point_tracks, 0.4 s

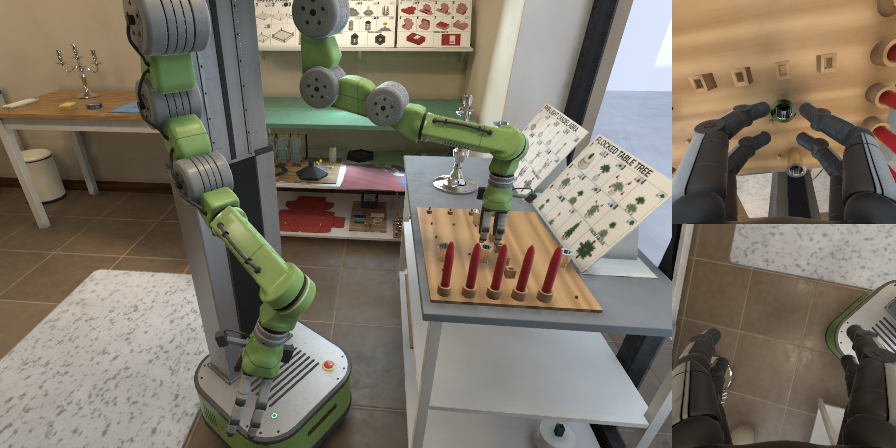R -175 331 774, -37 86 34, -14 -42 90, 126, tips 18 -74 147, 18 74 147, -18 74 147, -18 -74 147. L 413 29 1088, 1 87 49, -28 48 -83, 29, tips 18 23 147, 18 -22 147, -18 -23 147, -18 22 147. Base. Camera 1379, -1 -87 -49
0: (263.1, 347.8, 0.733)
1: (241.4, 428.5, 0.709)
2: (245.9, 367.2, 0.840)
3: (0.018, -0.074, 0.147)
4: (0.018, 0.074, 0.147)
5: (-0.018, 0.074, 0.147)
6: (-0.018, -0.074, 0.147)
10: (496.7, 193.6, 1.028)
11: (488.6, 238.5, 1.067)
12: (487.9, 229.3, 1.108)
13: (0.018, 0.023, 0.147)
14: (0.018, -0.022, 0.147)
15: (-0.018, -0.023, 0.147)
16: (-0.018, 0.022, 0.147)
base: (0.000, 0.000, 0.000)

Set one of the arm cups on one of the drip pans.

0: (263.2, 347.8, 0.734)
1: (241.4, 428.5, 0.709)
2: (245.9, 367.3, 0.840)
10: (494.7, 203.9, 1.043)
11: (486.8, 247.5, 1.084)
12: (486.1, 238.8, 1.122)
13: (0.018, 0.019, 0.147)
14: (0.018, -0.019, 0.147)
15: (-0.018, -0.020, 0.147)
16: (-0.018, 0.019, 0.147)
